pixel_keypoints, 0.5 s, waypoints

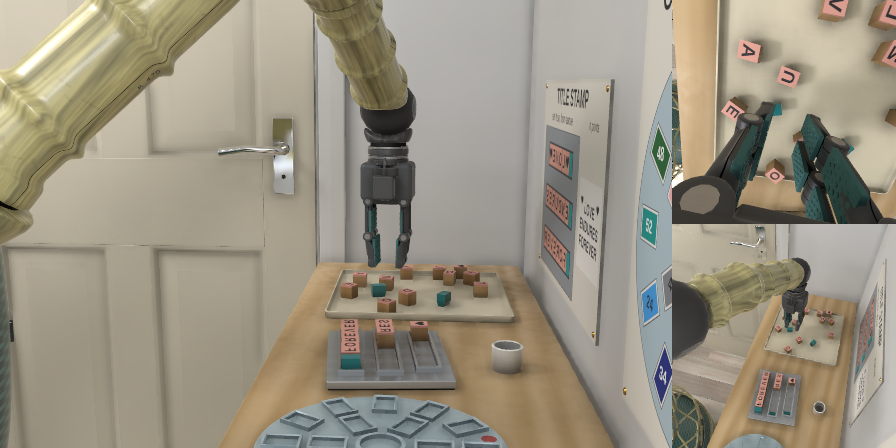R 83 48 1219, 1 99 17, 97 3 -22, 30. Camera 1150, -1 -98 -18

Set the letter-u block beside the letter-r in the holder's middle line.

R552441555537545556566547555
